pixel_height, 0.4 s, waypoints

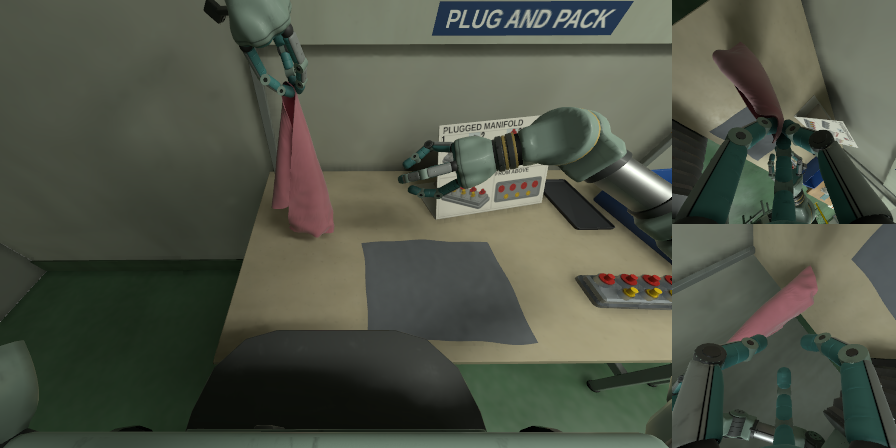R 154 304 402, -80 53 29, -5 42 -90, 44, tips 0 -30 146, 26 15 147, -26 15 146. L -77 150 471, 28 91 32, -4 -33 94, 0, tips 0 4 148, 9 -6 148, -6 -4 148. Base. Head 0 48. Camera 602, 0 75 67, 100 0 0

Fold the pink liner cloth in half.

R409176298500500500501t500501500i500500500m500500500 L292082455482443480513t500483490i479514486m520512486 B500500500
